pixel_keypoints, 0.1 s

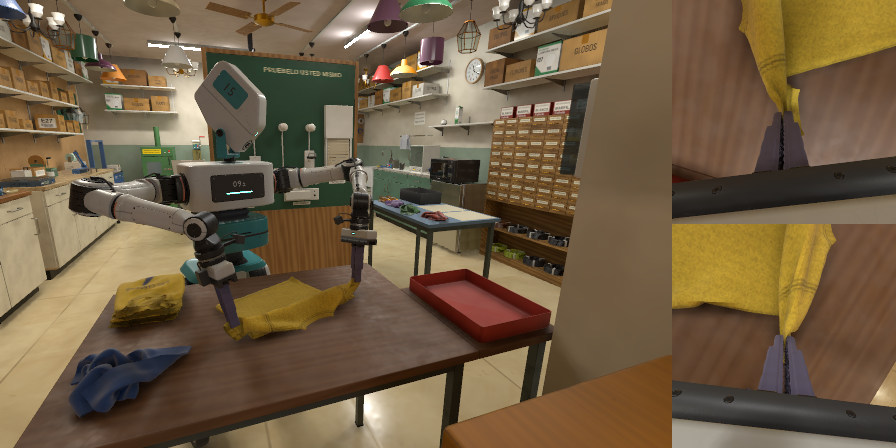R -264 249 851, 21 95 25, 64 6 -77, 4. L 68 183 1121, -5 100 3, -64 -6 77, 2. Base. Camera 1306, 0 -97 -24

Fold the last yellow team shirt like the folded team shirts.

R384586502395645508400651501 L521532501516582506522585500 B500500500
